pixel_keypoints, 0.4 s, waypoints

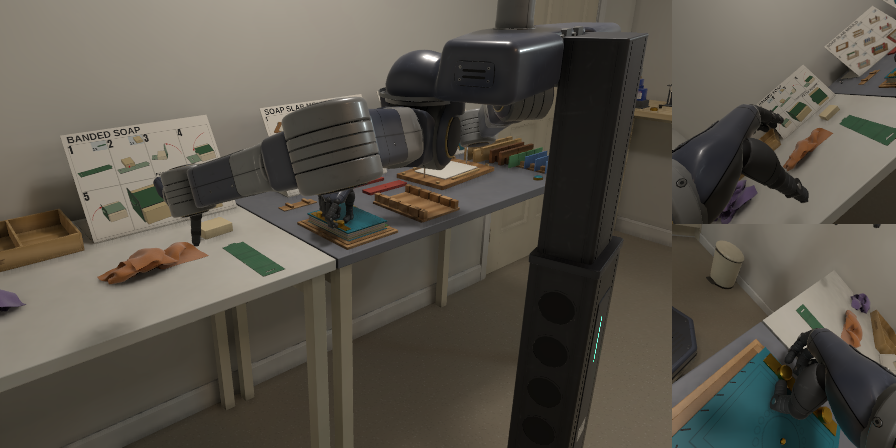R 10 7 1440, -1 94 34, -61 26 -75, 15, tips 17 26 107, 17 68 108, 6 44 72, -10 40 63, -21 40 58. L -269 -19 1018, -18 59 79, 31 79 -52, 96, tips 15 12 123, 21 -106 124, 4 -106 125, -13 -107 122, -28 -104 102. Base. Camera 583, -2 -93 -38

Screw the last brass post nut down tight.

R503436500504499504501506494t500500500i500499500m500500501r500500503l500500501 L352419500360521500349448500t500500500 B500500500
